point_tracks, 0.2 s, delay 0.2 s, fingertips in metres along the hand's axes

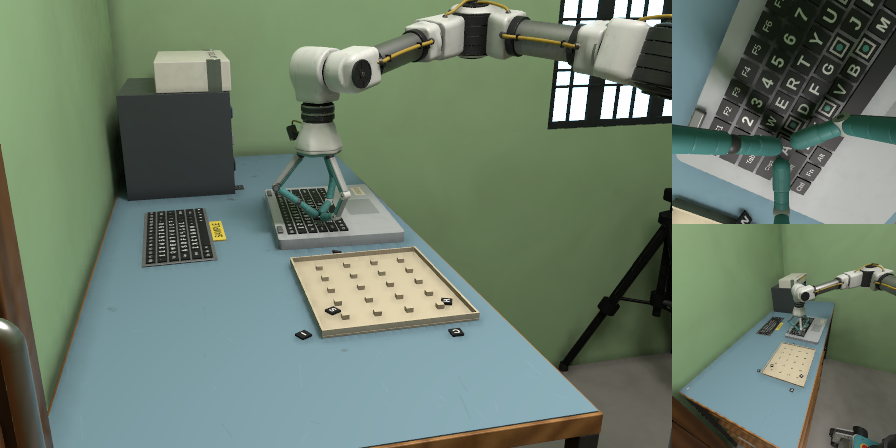R -30 8 1213, 1 94 33, 99 -6 14, 12, tips 0 -8 166, 13 5 168, -13 5 167. Base. Camera 415, 0 -95 -33
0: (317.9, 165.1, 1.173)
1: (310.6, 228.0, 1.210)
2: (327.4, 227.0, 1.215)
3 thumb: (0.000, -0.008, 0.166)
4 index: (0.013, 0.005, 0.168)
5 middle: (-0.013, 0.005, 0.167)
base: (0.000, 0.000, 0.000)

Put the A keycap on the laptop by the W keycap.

0: (317.6, 166.0, 1.174)
1: (313.5, 228.7, 1.211)
2: (324.1, 228.1, 1.214)
3 thumb: (0.000, -0.008, 0.165)
4 index: (0.007, 0.004, 0.165)
5 middle: (-0.008, 0.004, 0.164)
